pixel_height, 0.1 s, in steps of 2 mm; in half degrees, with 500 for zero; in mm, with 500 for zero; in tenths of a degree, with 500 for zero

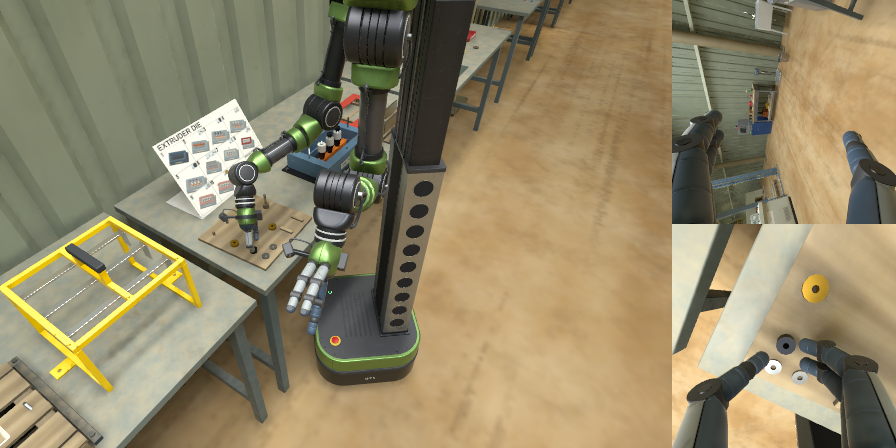R -266 935 908, 0 100 0, -11 0 99, 32, tips 0 -25 145, 12 24 147, -12 24 146. L -47 600 400, -27 34 -90, 10 94 33, 126, tips 0 75 145, 12 -74 147, -12 -74 147. Base. Camera 1846, 1 68 73, 100 -1 0

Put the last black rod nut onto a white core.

R252245447500500500499t500500500i500499500m500500500 L305316623500500500500 B500500500
